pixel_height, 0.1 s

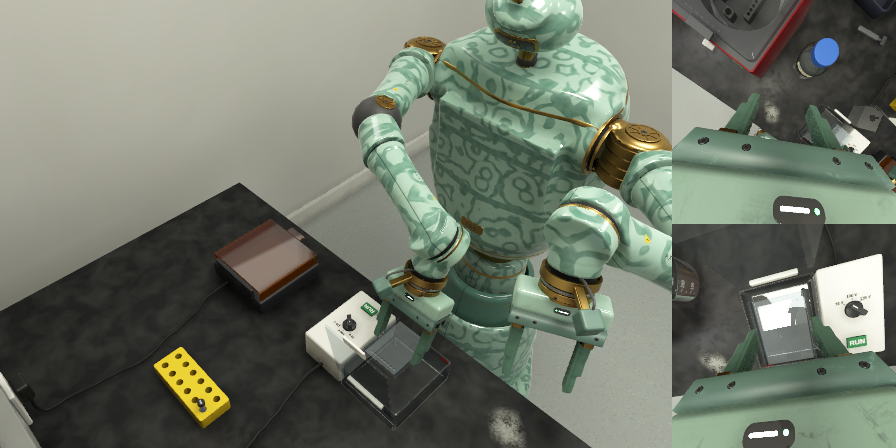R 110 810 572, -24 94 -24, -70 1 72, 72. L 264 644 410, -12 94 -32, -94 0 34, 65. Camera 922, 0 68 73, 100 0 0

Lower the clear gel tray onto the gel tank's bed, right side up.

R397352085500500500497 L537371278
